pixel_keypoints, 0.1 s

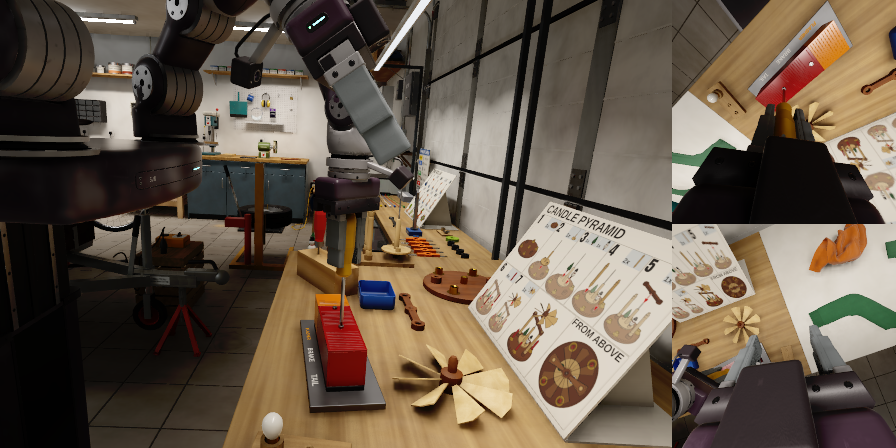R 49 -72 364, 51 85 8, -18 20 -96, 70. L 13 51 627, -5 98 21, 73 -11 68, 27. Base. Camera 386, 5 -97 -22

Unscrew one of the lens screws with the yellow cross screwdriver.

R485203501555379500550381500 L512428497513542482502545516
